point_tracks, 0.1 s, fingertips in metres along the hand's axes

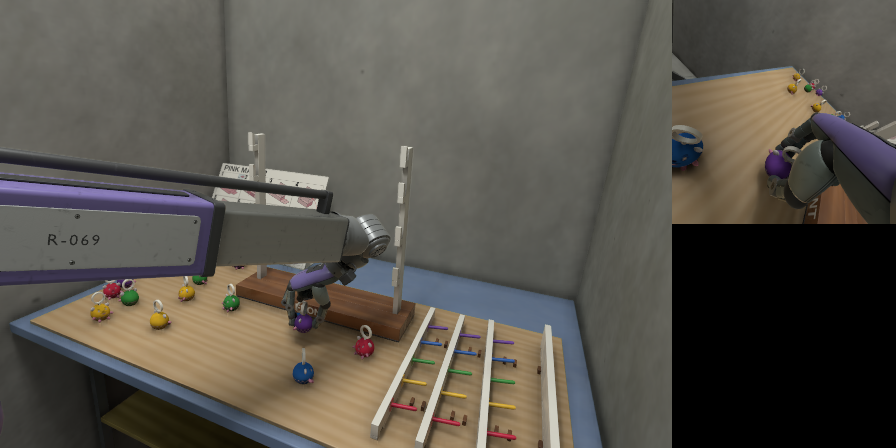R -68 199 854, -9 95 30, -96 -16 21, 31, tips 14 23 122, 24 69 123, 6 68 123, -8 29 64, -17 31 56. Base. Camera 515, 4 -95 -30
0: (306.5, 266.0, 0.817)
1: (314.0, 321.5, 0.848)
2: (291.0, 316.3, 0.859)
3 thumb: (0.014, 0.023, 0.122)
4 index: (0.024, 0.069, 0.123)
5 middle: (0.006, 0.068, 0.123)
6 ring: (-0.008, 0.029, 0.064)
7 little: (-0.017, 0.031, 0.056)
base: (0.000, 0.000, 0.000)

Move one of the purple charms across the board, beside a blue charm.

0: (317.5, 273.2, 0.815)
1: (323.7, 328.4, 0.845)
2: (306.6, 326.0, 0.851)
3 thumb: (0.016, 0.036, 0.119)
4 index: (0.023, 0.062, 0.122)
5 middle: (0.006, 0.062, 0.121)
6 ring: (-0.008, 0.029, 0.063)
7 little: (-0.016, 0.031, 0.057)
